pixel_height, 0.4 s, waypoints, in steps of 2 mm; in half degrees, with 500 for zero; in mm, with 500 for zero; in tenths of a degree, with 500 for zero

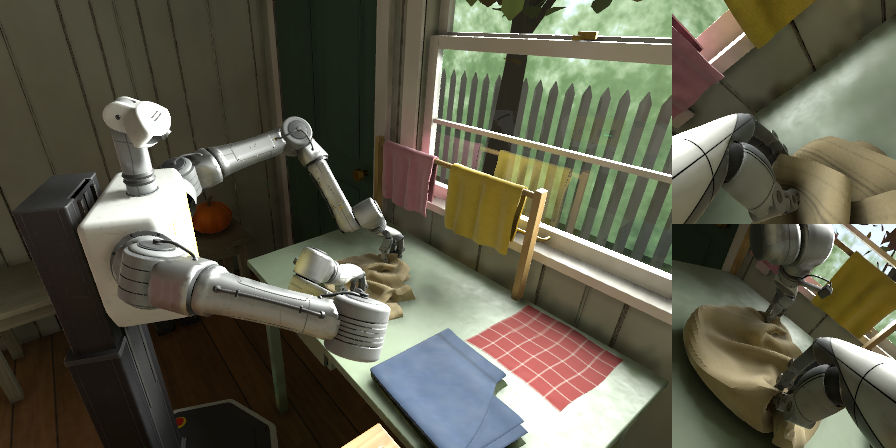R 27 744 963, 13 98 11, 76 -17 63, 0, tips 19 51 131, 26 63 136, 5 61 135, -11 56 132. L 175 776 1206, -4 100 -3, -79 -5 -61, 31, tips 15 -28 134, 24 -75 135, 7 -75 135, -11 -74 132. Base. Camera 1598, -1 46 89, 100 2 0

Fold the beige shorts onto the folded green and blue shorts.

R350295426t503529483i495475489m500488494 L389260409500500500469t503465488i499521494m500512497r500505500 B500500500
